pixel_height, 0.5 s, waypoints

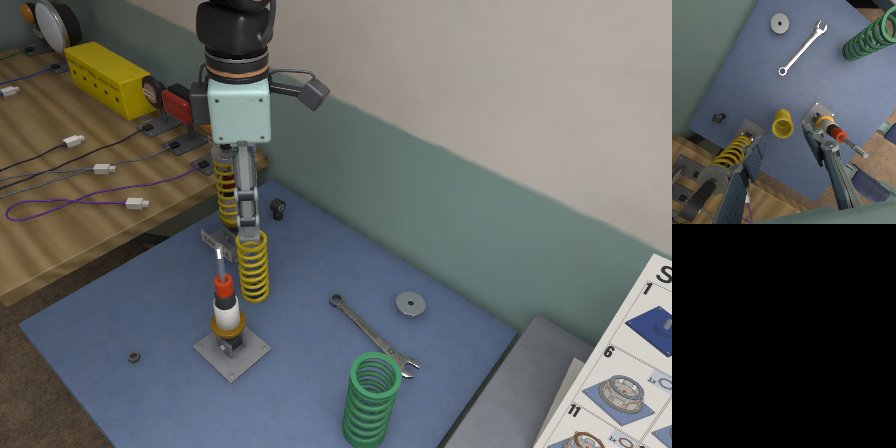R -88 399 473, 0 100 -1, 15 -1 -99, 64. Base. Camera 569, 4 66 75, 100 -6 0

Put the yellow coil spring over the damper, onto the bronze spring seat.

R250240109501499500500 B500500500
